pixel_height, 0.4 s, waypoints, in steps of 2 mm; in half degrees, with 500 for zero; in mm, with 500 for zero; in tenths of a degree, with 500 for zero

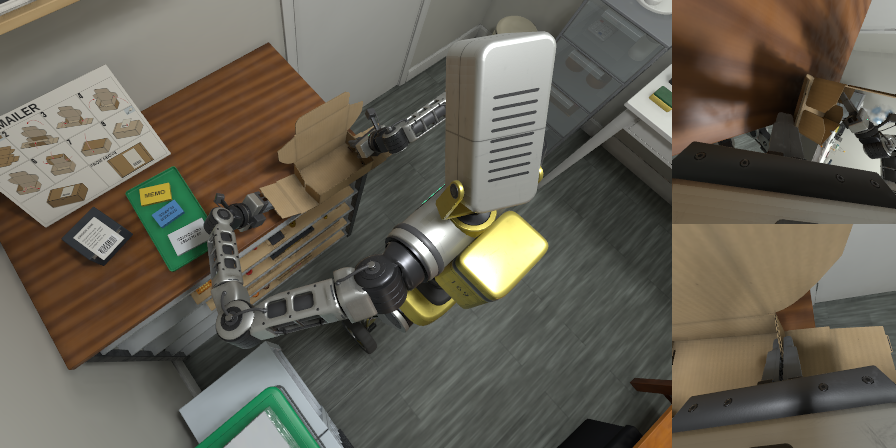R 106 1021 666, -49 75 44, 70 4 71, 2. L -145 1008 432, 53 66 53, 52 -75 41, 0. Base. Camera 1921, 4 94 35, 100 -5 0

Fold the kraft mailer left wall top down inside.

R352142449502500497498 L277186479509484513555 B500500500
